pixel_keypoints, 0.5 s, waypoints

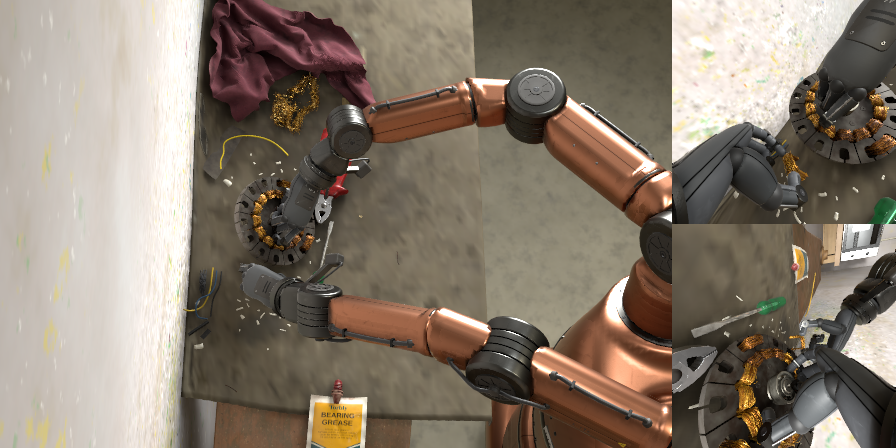R -99 -5 1912, -59 24 77, -17 90 -41, 36, tips 13 5 92, 13 71 94, 6 37 62, -9 34 55. L -117 93 1869, -1 9 100, 92 40 -3, 16, tips 14 -18 91, 14 -55 92, 5 -38 55, -9 -36 49. Camera 1803, 2 -41 -91

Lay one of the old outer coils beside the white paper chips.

R480471507444471509436524506t502492500i501511501m500500501r500500500 L415608520436611518420603519t500498498i500504498m500500500r500500500
